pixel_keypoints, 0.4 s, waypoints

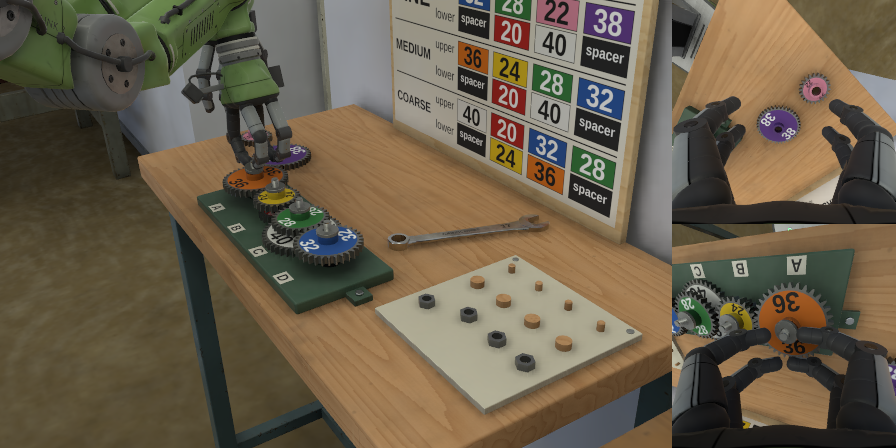R -100 -83 1036, 21 95 22, -43 -11 89, 24, tips 18 -20 131, 18 20 131, -18 10 131, -18 -10 131. L -163 -216 1195, 7 88 47, 39 -45 80, 99, tips 18 58 147, 18 -57 147, -18 -56 147, -18 57 147. Base. Camera 466, -7 -88 -47

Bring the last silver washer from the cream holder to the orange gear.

R422269433462398441432400449t500495500i500515500m500515500r500484500 L391192499394291492407314507t500489500i500519492m500519490r500481491 B500500500
